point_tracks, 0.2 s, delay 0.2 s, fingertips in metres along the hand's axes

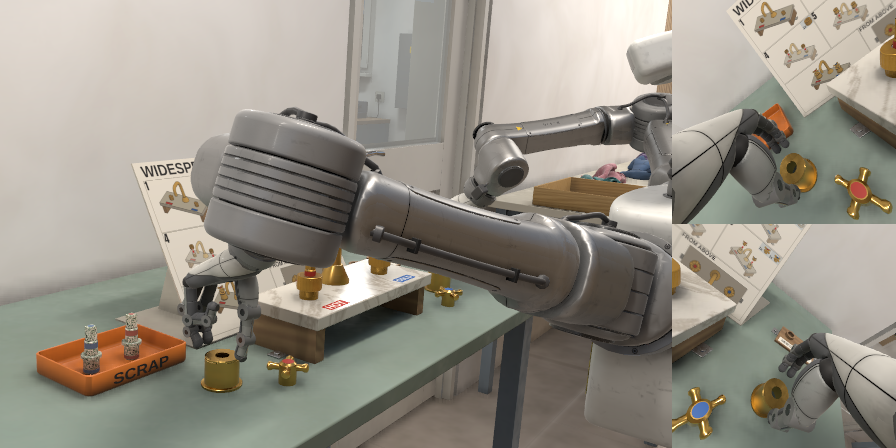R 207 73 1493, -5 98 21, -81 -16 56, 57, tips 13 14 134, 26 87 135, 7 88 135, -11 43 71. L -152 158 998, -5 98 21, 81 16 -56, 57, tips 13 -14 134, 25 -87 135, 7 -87 135, -11 -44 71. Base. Camera 428, 5 -98 -21
0: (443.6, 200.3, 1.467)
1: (456.0, 263.1, 1.471)
2: (421.9, 255.7, 1.514)
3 thumb: (0.013, 0.014, 0.134)
4 index: (0.026, 0.087, 0.135)
5 middle: (0.007, 0.088, 0.135)
6 ring: (-0.011, 0.043, 0.071)
10: (223.3, 254.2, 0.973)
11: (242.7, 348.5, 0.976)
12: (200.9, 334.0, 1.020)
13 thumb: (0.013, -0.014, 0.134)
14 index: (0.025, -0.087, 0.135)
15 middle: (0.007, -0.087, 0.135)
16 ring: (-0.011, -0.044, 0.071)
base: (0.000, 0.000, 0.000)

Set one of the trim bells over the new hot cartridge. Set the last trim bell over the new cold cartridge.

0: (443.9, 208.8, 1.471)
1: (454.4, 271.0, 1.477)
2: (423.9, 264.2, 1.516)
3 thumb: (0.014, 0.019, 0.134)
4 index: (0.026, 0.082, 0.135)
5 middle: (0.007, 0.083, 0.135)
10: (222.9, 266.2, 0.977)
11: (240.1, 359.3, 0.983)
12: (202.7, 346.0, 1.021)
13 thumb: (0.014, -0.019, 0.134)
14 index: (0.025, -0.082, 0.135)
15 middle: (0.007, -0.082, 0.135)
